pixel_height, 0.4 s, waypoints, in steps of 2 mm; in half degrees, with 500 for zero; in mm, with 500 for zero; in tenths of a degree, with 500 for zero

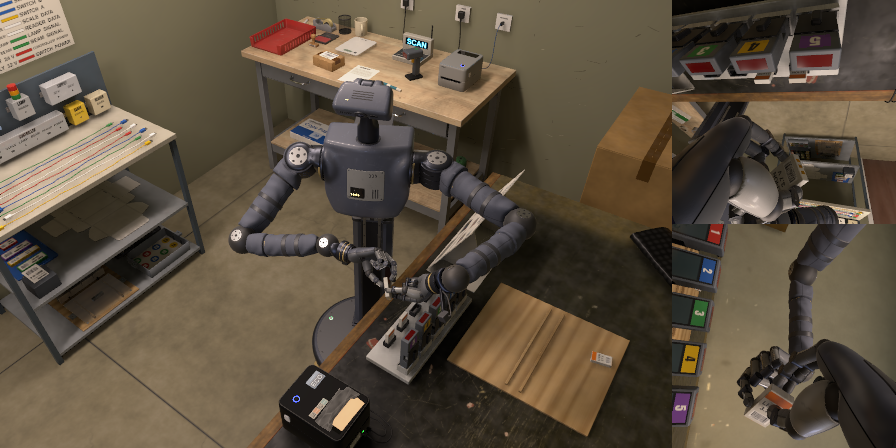R 102 1227 1141, 40 25 -88, 87 -39 29, 20, tips 15 29 125, 24 65 125, 7 64 126, -10 40 66, -21 39 59. L 114 1241 1103, -96 17 24, -26 -89 -39, 18, tips 15 -24 124, 15 -69 126, 6 -45 63, -10 -43 56, -22 -42 51. Base. Camera 2362, -3 66 75, 100 4 0

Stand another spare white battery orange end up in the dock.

R386280567500500500488t500506500i500494500m500492500r500500500l500500500 L390292560500500500484t501485497i502516496m500501500r500500500l501500500 B500500500
